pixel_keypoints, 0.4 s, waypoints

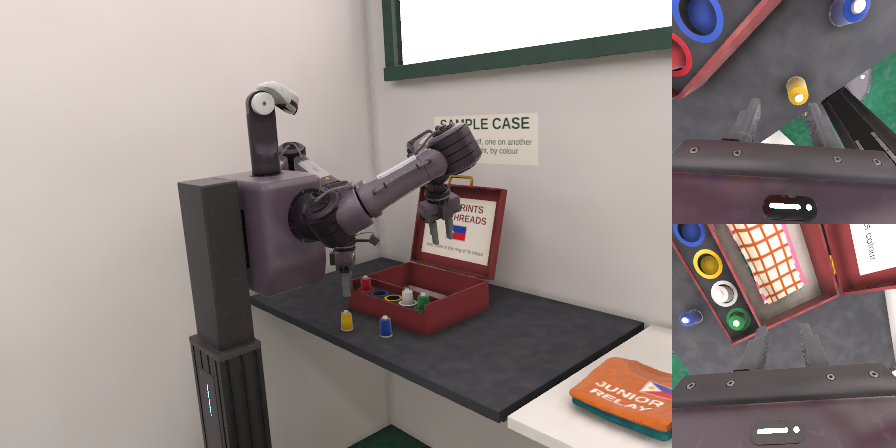R 303 38 1590, 19 87 45, 91 -33 26, 36. L 35 191 1653, 8 97 21, -13 22 -97, 53. Base. Camera 653, -8 -97 -21

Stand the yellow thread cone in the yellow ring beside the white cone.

R611443490609503496623489500 L506561493507625492510612493 B500500500
